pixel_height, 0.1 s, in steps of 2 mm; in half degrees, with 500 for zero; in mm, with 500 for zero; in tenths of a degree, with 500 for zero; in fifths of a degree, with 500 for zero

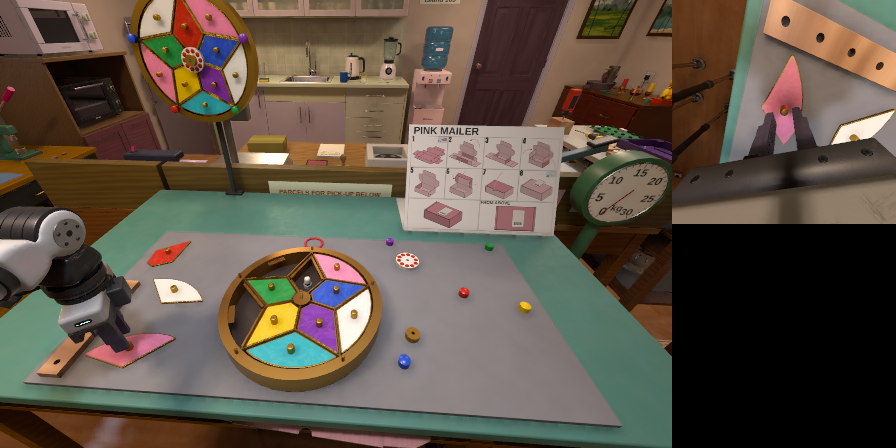R -372 432 279, 0 100 0, -50 0 87, 24. Base. Head 4 35. Camera 1341, 0 57 82, 100 0 0

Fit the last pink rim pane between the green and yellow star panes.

R121337451
